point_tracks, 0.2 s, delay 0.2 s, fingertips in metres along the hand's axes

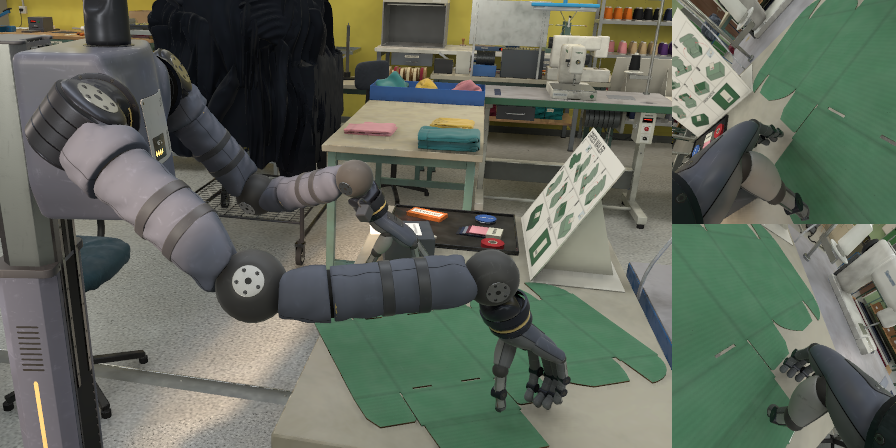R 265 255 966, -9 98 18, 85 -2 53, 50, tips 15 14 124, 21 80 125, 4 80 125, -12 80 122, -27 82 109. L 118 103 1359, -11 90 43, -99 -10 -5, 96, tips 15 12 123, 21 -106 124, 4 -106 125, -13 -107 122, -28 -104 102. Base. Camera 591, 2 -94 -34
0: (528.0, 319.2, 0.943)
1: (499.2, 401.4, 0.947)
2: (532.8, 393.4, 0.984)
3 thumb: (0.015, 0.014, 0.124)
4 index: (0.021, 0.080, 0.125)
5 middle: (0.004, 0.080, 0.125)
6 ring: (-0.012, 0.080, 0.122)
7 little: (-0.027, 0.082, 0.109)
10: (401.4, 220.9, 1.308)
11: (364.4, 270.4, 1.357)
12: (420.1, 276.0, 1.362)
13 thumb: (0.015, 0.012, 0.123)
14 index: (0.021, -0.106, 0.124)
15 middle: (0.004, -0.106, 0.125)
16 ring: (-0.013, -0.107, 0.122)
17 little: (-0.028, -0.104, 0.102)
base: (0.000, 0.000, 0.000)

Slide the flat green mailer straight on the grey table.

0: (526.8, 327.2, 0.948)
1: (498.1, 409.0, 0.951)
2: (531.9, 400.7, 0.989)
5 middle: (0.004, 0.079, 0.125)
10: (400.6, 229.2, 1.314)
11: (363.9, 278.3, 1.363)
12: (419.5, 283.7, 1.368)
